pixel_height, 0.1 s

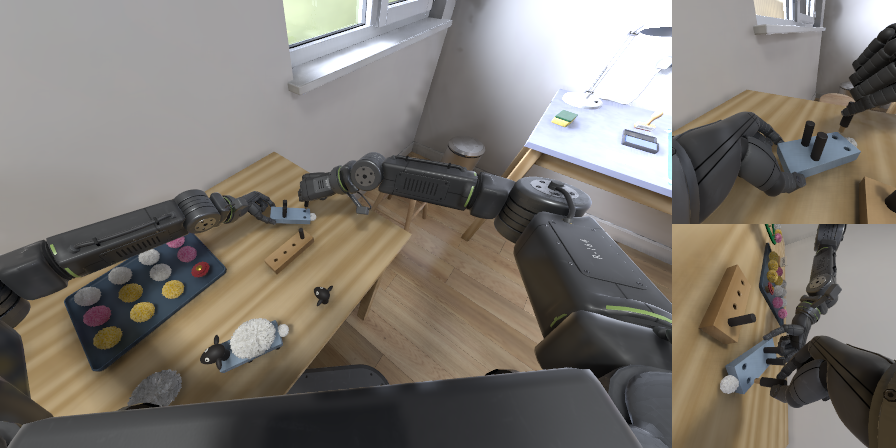R -76 437 421, -34 80 49, -92 -20 -32, 2, tips 13 29 105, 13 49 106, 6 37 55, -8 35 49, -18 34 45. L -176 481 405, 59 80 5, 7 1 -100, 26, tips 15 -12 104, 11 -64 105, 5 -37 53, -9 -36 47, -18 -35 43. Base. Camera 517, 0 79 61, 100 0 0

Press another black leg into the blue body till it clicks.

R306198078500500500498t501507498i501492497m500499500r500500500l500500500 L272213037500500500485t502462487i507536486m500500500r500500500l500500500 B500500500
